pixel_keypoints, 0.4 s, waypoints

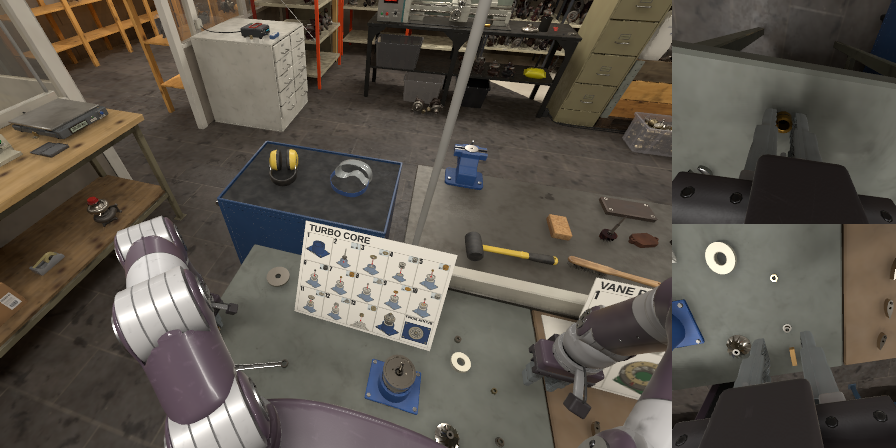R 417 320 623, 1 69 72, 96 19 -19, 32. L -361 308 904, 0 69 72, 30 -69 66, 16. Base. Camera 1764, 0 -70 -72

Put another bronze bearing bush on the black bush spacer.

R732697501687725500714736500 L365617476380642472377652484 B500500500
